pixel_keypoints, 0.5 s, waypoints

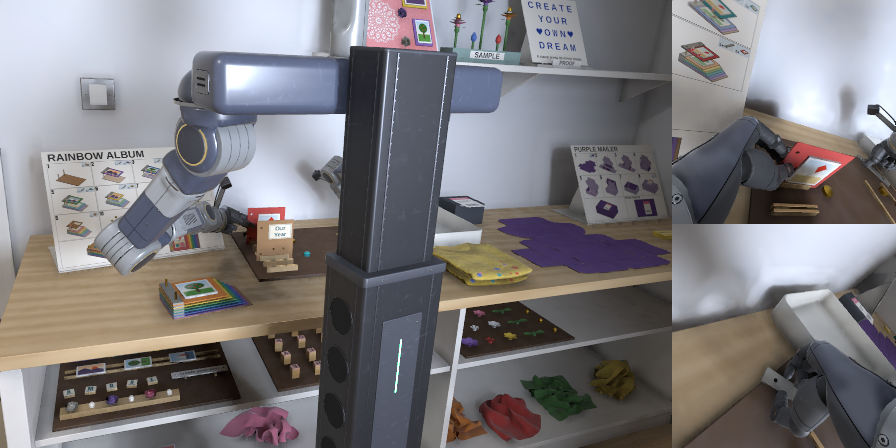R 50 15 1785, -7 95 30, 69 -18 71, 8, tips 17 30 107, 18 63 108, 6 44 70, -9 40 62, -21 39 55. L -241 -1 1546, 70 31 64, 55 33 -77, 0, tips 14 -40 124, 23 -51 126, 5 -53 125, -10 -40 60, -21 -40 54. Base. Camera 556, 6 -95 -30

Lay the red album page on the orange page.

R513439469509495471511493468t500502499i500496499m500500496r499501497l500500499 L370462476408487476405483477t503483494i498509496m500509495r500499497l500498497 B500500500
